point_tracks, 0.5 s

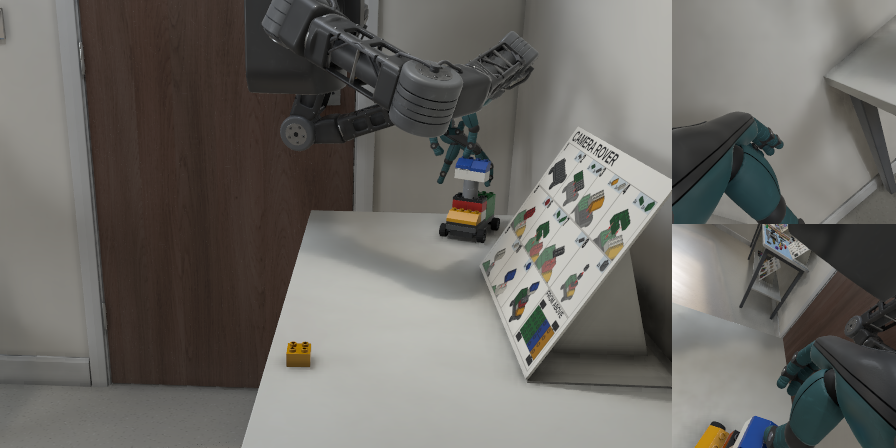R 243 -153 1468, -2 96 28, -88 -15 45, 44, tips 15 17 124, 23 77 125, 6 77 125, -10 40 66. L 326 -111 1801, -1 96 29, -98 -6 17, 96, tips 15 12 123, 21 -106 124, 4 -106 125, -13 -107 122. Base. Camera 449, 1 -96 -29
0: (456.1, 90.9, 1.433)
1: (467.0, 151.1, 1.453)
2: (437.3, 147.8, 1.482)
3: (0.015, 0.017, 0.124)
4: (0.023, 0.077, 0.125)
5: (0.006, 0.077, 0.125)
6: (-0.010, 0.040, 0.066)
10: (465.9, 132.7, 1.766)
11: (440.1, 178.4, 1.811)
12: (486.3, 180.6, 1.791)
13: (0.015, 0.012, 0.123)
14: (0.021, -0.106, 0.124)
15: (0.004, -0.106, 0.125)
16: (-0.013, -0.107, 0.122)
base: (0.000, 0.000, 0.000)

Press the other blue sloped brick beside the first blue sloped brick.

0: (453.9, 97.8, 1.437)
1: (465.5, 157.8, 1.456)
2: (434.7, 154.3, 1.486)
3: (0.015, 0.015, 0.125)
6: (-0.010, 0.040, 0.067)
10: (465.9, 132.7, 1.766)
11: (440.0, 178.4, 1.811)
12: (486.2, 180.7, 1.791)
